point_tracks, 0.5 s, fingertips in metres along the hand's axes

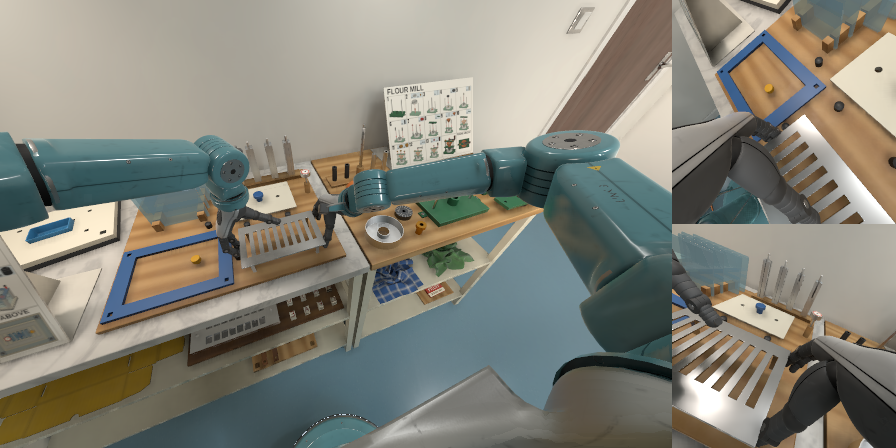R -43 12 604, -34 74 58, -30 -67 68, 90, tips 14 -6 124, 21 99 125, 4 99 125. L -191 28 545, 44 40 80, 80 -58 -15, 96, tips 15 12 123, 22 -108 123, 4 -106 125. Base. Head -22 46. Camera 505, 0 -70 -72
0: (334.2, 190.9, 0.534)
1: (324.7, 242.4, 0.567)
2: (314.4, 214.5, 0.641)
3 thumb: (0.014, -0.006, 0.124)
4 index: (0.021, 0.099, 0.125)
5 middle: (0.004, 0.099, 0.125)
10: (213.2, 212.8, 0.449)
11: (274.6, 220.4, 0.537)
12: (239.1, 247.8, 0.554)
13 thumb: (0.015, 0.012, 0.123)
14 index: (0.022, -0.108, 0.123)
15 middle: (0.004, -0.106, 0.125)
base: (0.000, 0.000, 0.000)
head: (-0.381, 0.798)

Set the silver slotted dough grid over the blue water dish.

0: (322.2, 165.4, 0.484)
1: (313.8, 223.9, 0.516)
2: (301.8, 196.2, 0.589)
3 thumb: (0.020, -0.006, 0.125)
4 index: (0.023, 0.099, 0.125)
10: (187.7, 188.7, 0.393)
11: (259.3, 200.6, 0.483)
12: (223.9, 231.2, 0.498)
14 index: (0.020, -0.093, 0.127)
